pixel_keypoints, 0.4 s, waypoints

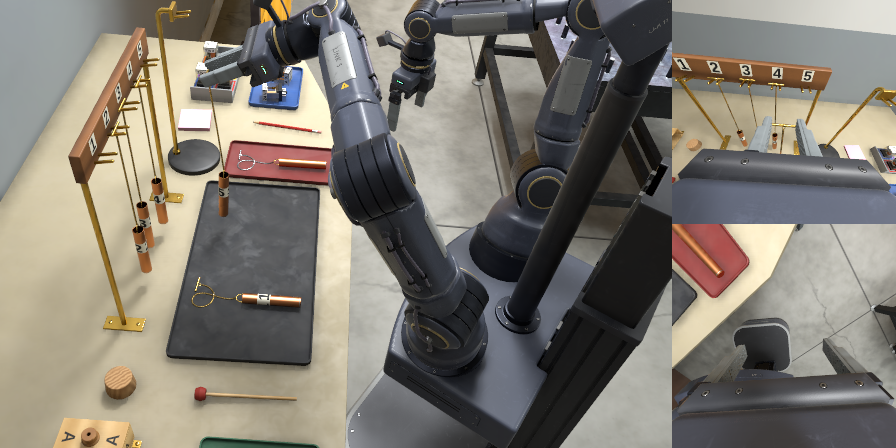R 157 -248 1388, -8 69 72, 58 -55 60, 110. L -207 -252 1032, -92 25 30, 3 -72 70, 34. Camera 966, 8 -69 -72

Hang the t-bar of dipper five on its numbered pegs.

R578263500 L410217523351241520345263524
